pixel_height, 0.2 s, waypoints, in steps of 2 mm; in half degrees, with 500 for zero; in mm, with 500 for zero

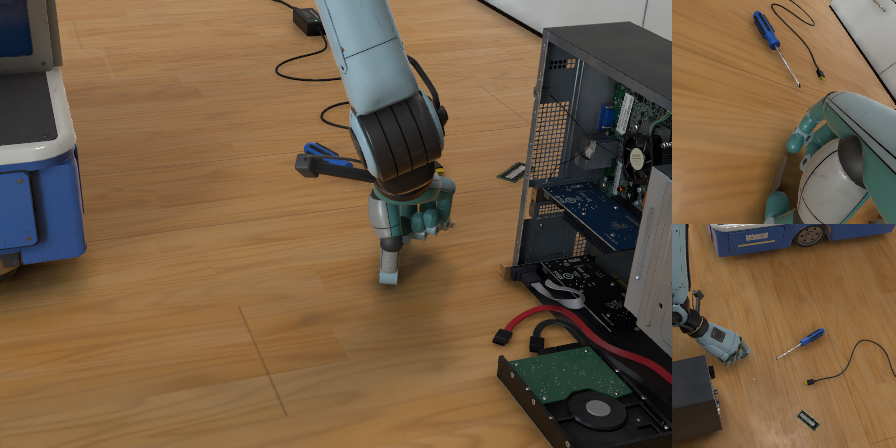R 84 575 976, 4 100 4, 20 -5 98, 31, tips 18 21 129, 19 88 130, 7 52 83, -12 49 74, -26 47 67. Camera 573, 1 47 88, 100 -3 0

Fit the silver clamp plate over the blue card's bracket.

R393259001500500500501t501500500i500500500m500500500r500500500l500500499
